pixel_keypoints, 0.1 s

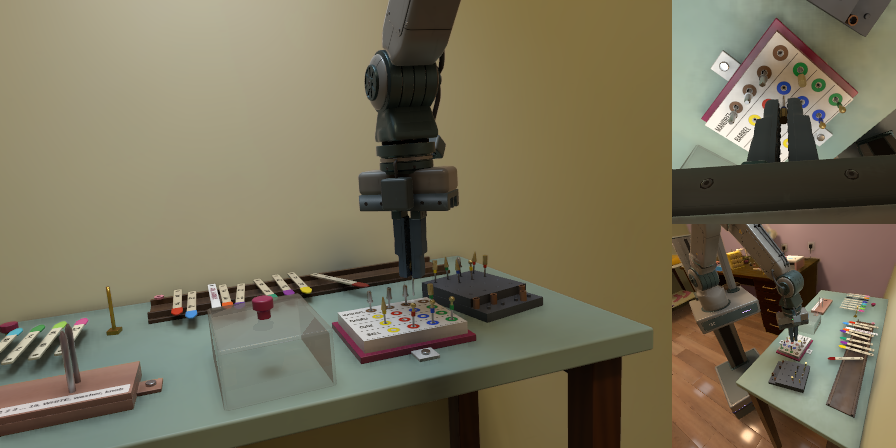R 94 53 598, 8 99 15, 87 1 -49, 6. Camera 232, -8 -98 -16

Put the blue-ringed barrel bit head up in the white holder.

R569431503567574501582575505
